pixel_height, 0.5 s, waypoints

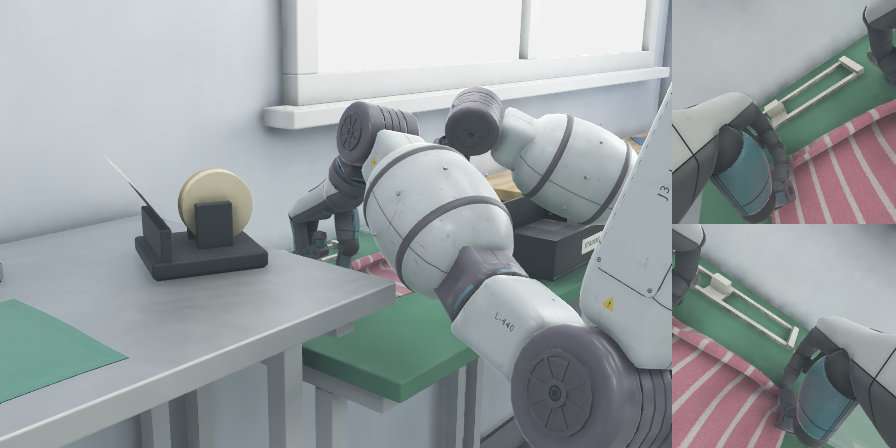R 107 360 1197, 1 100 0, -74 1 67, 0, tips 23 45 133, 29 64 136, 8 56 78. L -18 359 1058, 0 100 0, 74 0 -67, 0, tips 24 -46 133, 29 -63 135, 9 -56 79. Base. Camera 375, 0 25 97, 100 0 0

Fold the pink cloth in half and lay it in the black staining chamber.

R403216073t502511495i501489494m500499500 L325240074t501489494i502511493m500500500 B501500500
